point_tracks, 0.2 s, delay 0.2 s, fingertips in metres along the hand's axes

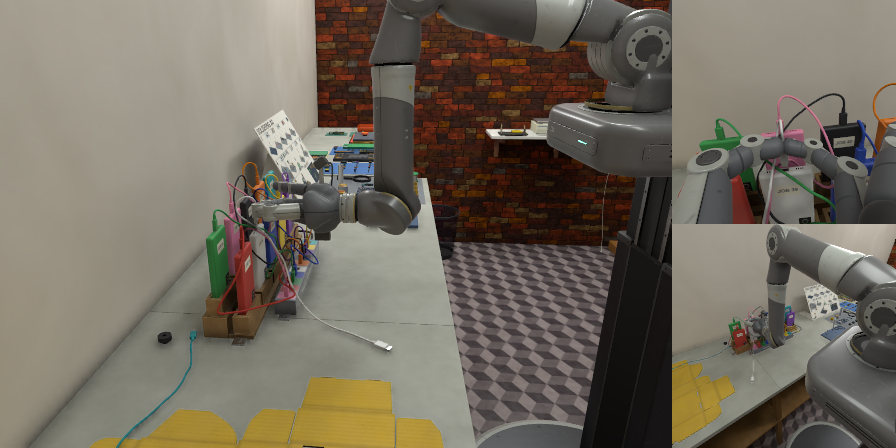R -162 -33 1057, -99 -1 15, 15 -18 97, 0, tips 0 -12 158, 30 126 156, 0 8 161, -30 126 155. Base. Camera 1338, -1 -94 -34
0: (313.3, 207.0, 1.039)
1: (253.5, 207.6, 1.047)
2: (256.4, 206.1, 1.067)
3 thumb: (0.000, -0.012, 0.158)
4 index: (0.030, 0.126, 0.156)
5 middle: (0.000, 0.008, 0.161)
6 ring: (-0.030, 0.126, 0.155)
base: (0.000, 0.000, 0.000)

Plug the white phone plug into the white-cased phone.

0: (312.5, 208.2, 1.040)
1: (252.9, 211.4, 1.050)
2: (255.8, 209.6, 1.069)
3 thumb: (0.000, -0.007, 0.155)
5 middle: (0.000, -0.002, 0.155)
6 ring: (-0.030, 0.126, 0.156)
